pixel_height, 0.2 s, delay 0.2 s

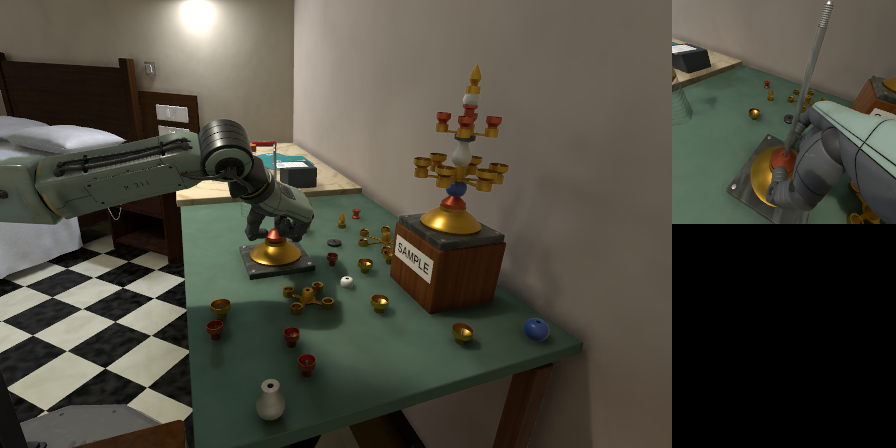R -105 312 704, -22 90 37, 87 2 49, 20, tips 23 28 130, 24 82 130, 8 54 76, -14 52 67. Base. Camera 366, 2 37 93, 100 -5 0

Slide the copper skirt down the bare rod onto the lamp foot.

R275238049500500500485t500504498i501496499m500499501r500500500 B500500500
